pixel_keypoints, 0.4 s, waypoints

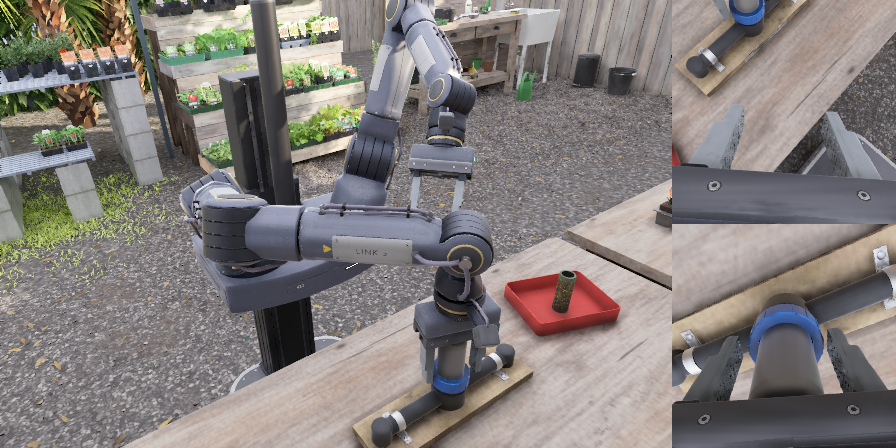R 175 218 694, 5 87 50, -97 16 -18, 67. L 177 -19 827, -17 98 -11, -94 -13 32, 62. Base. Camera 622, -5 -87 -49

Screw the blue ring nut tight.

R620621500632706497595718503 L606388500574479500619487500
